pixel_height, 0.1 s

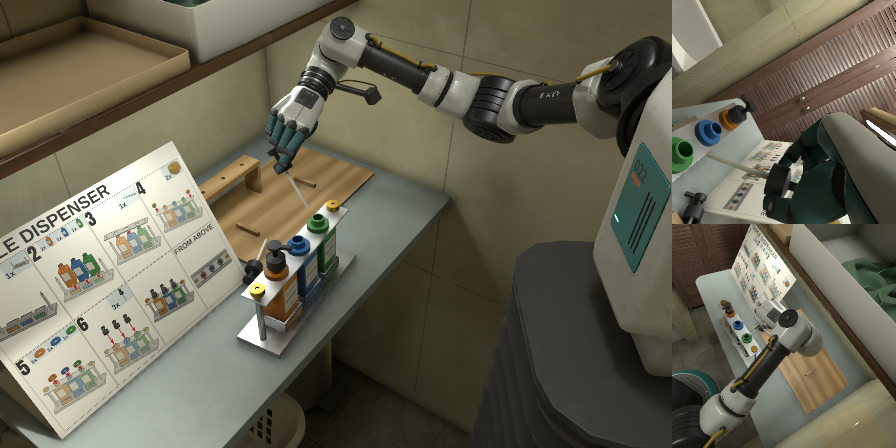R -94 574 874, -43 85 -29, -14 -38 -91, 16, tips 15 25 125, 15 67 125, 7 45 62, -10 42 56, -22 42 51. Base. Camera 808, 0 63 77, 100 0 0

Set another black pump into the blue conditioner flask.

R287168244506481521484t501514497i502486496m500500500r500500500l501499501 B500500500
